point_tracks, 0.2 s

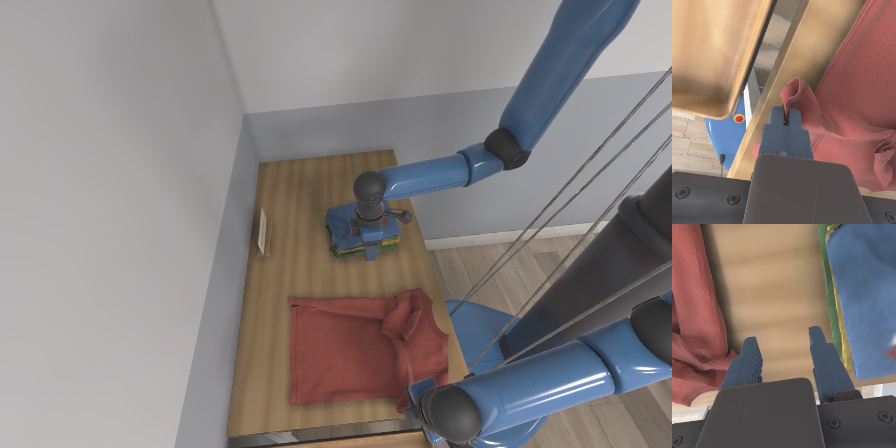R 89 67 851, 7 65 76, -10 -75 65, 45. L 172 391 669, -3 47 88, -33 -84 44, 3. Base. Camera 815, -6 -65 -76
0: (368.4, 218.4, 0.760)
1: (369.8, 257.4, 0.830)
2: (365.8, 238.1, 0.872)
10: (432.6, 408.7, 0.563)
11: (413.1, 400.1, 0.674)
12: (417.9, 411.9, 0.664)
base: (0.000, 0.000, 0.000)

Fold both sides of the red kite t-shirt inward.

0: (368.6, 218.4, 0.760)
1: (370.0, 257.4, 0.830)
2: (365.9, 238.1, 0.872)
10: (437.0, 395.4, 0.554)
11: (414.6, 393.0, 0.661)
12: (419.0, 404.3, 0.651)
